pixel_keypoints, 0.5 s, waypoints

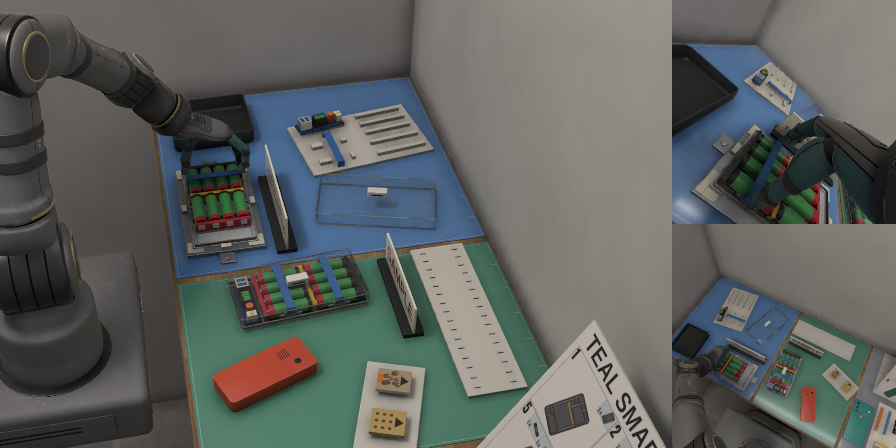R -191 -91 1609, 0 71 71, 99 -12 12, 73, tips 12 -4 105, 17 81 106, 4 82 105. Base. Camera 1043, 1 -75 -66

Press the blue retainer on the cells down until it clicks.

R371318503352417500403410499t500507501i500496500m500495500 B500500500
